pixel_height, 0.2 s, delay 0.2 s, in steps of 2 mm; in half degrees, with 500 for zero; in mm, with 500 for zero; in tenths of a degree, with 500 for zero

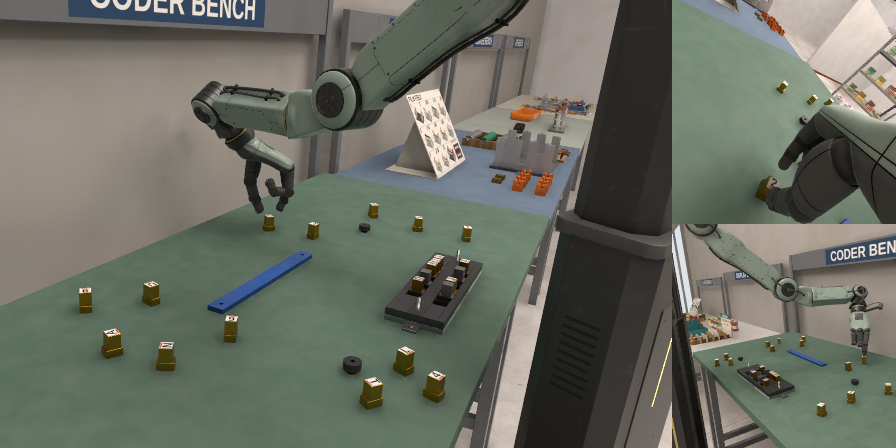R -110 403 1342, 6 100 2, 93 -6 37, 15, tips 20 33 149, 21 80 150, 8 53 89, -13 48 80. Base. Camera 1323, 3 31 95, 100 -9 0

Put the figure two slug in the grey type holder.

R268214449500499500492t500505500i500495500m500500501r500500500 B500500500
